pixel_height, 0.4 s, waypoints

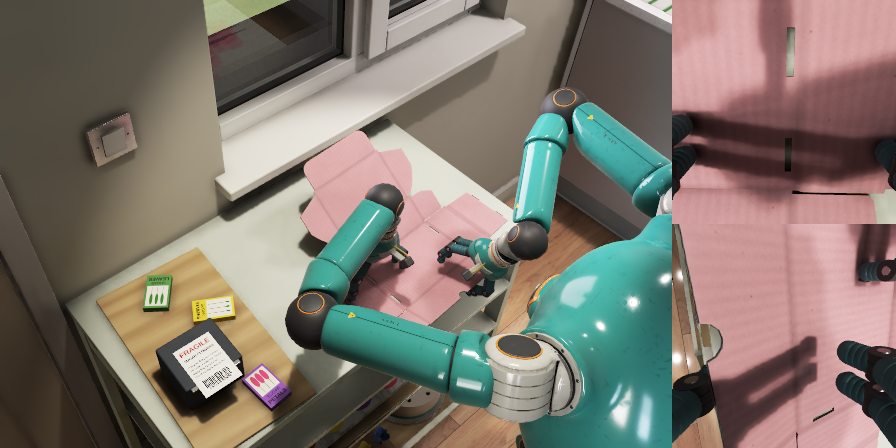R 286 1212 942, -38 86 34, -59 -51 63, 72, tips 0 -47 145, 12 43 147, -12 43 146. L 114 1225 936, 0 100 1, -74 1 -67, 122, tips 0 71 145, 12 -68 147, -12 -68 147. Base. Camera 1242, 2 75 66, 100 -2 0

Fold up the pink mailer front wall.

R448249068473497504486t500504500i500500500m500500500 L374282000497500501485t500496501i500504502m500503501 B500500500
